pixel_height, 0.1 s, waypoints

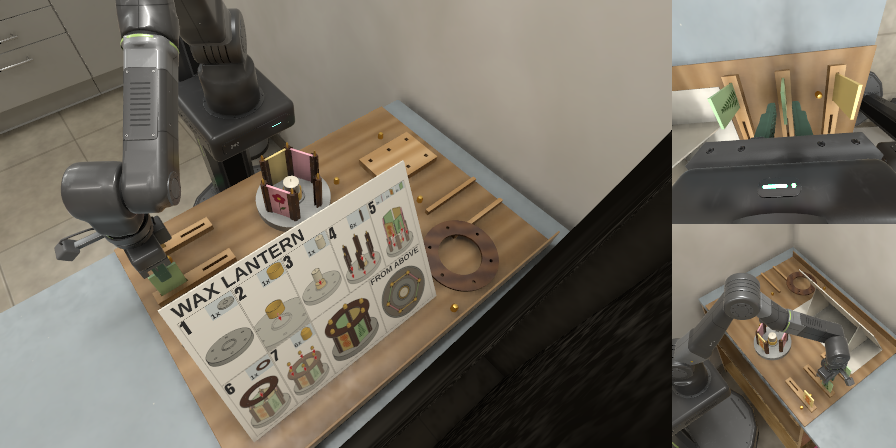R -312 652 343, 0 100 0, -61 0 79, 23. Base. Camera 760, 1 83 56, 100 -1 0

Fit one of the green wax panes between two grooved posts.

R162271093500499500500 B500500500
